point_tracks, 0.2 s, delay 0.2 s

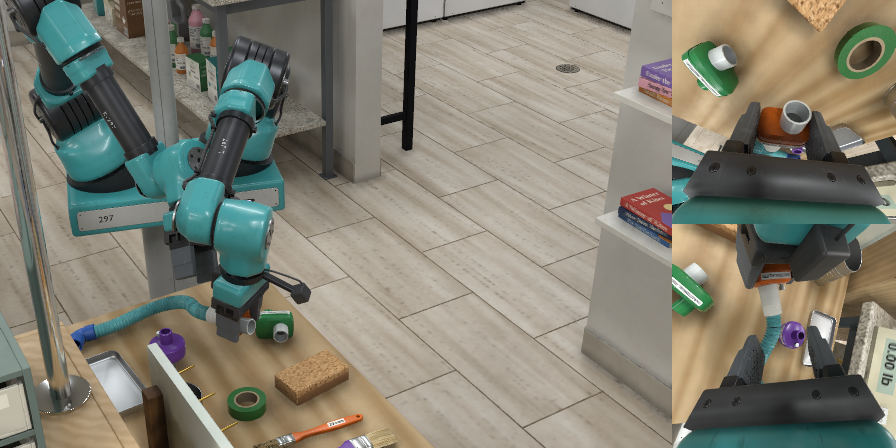R -236 83 1648, 14 96 -23, -44 -14 -89, 54. L -160 160 1606, -12 81 58, -45 47 -76, 55. Camera 1032, 0 -87 -50
0: (188.1, 203.8, 1.675)
1: (207.6, 274.1, 1.681)
2: (182.7, 269.7, 1.615)
10: (242.1, 263.0, 1.537)
11: (225.5, 332.8, 1.578)
12: (249.5, 307.8, 1.635)

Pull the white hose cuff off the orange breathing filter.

0: (194.2, 210.3, 1.673)
1: (213.6, 280.7, 1.678)
2: (188.9, 276.2, 1.612)
10: (242.8, 252.5, 1.527)
11: (230.9, 322.4, 1.571)
12: (250.9, 300.2, 1.620)
